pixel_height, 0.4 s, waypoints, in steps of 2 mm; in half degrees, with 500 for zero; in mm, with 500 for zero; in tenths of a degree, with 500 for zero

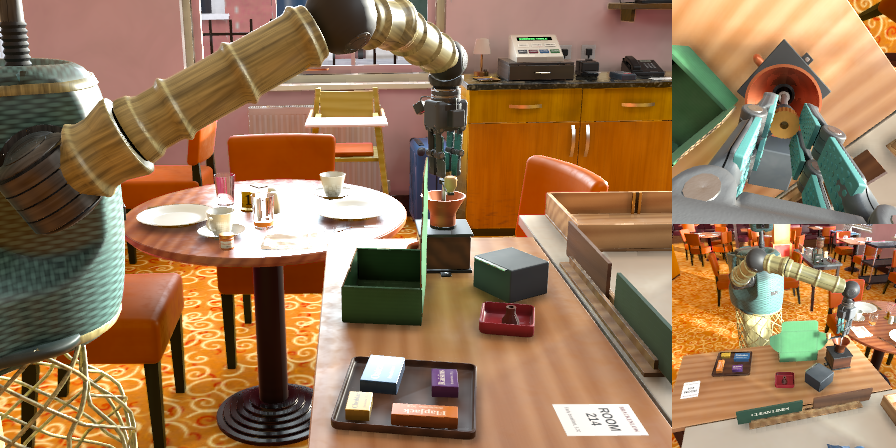R 233 378 1685, 0 100 0, 89 0 46, 25. Base. Camera 1408, -1 29 96, 100 2 0

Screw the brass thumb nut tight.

R443166514502565499492 B500500500
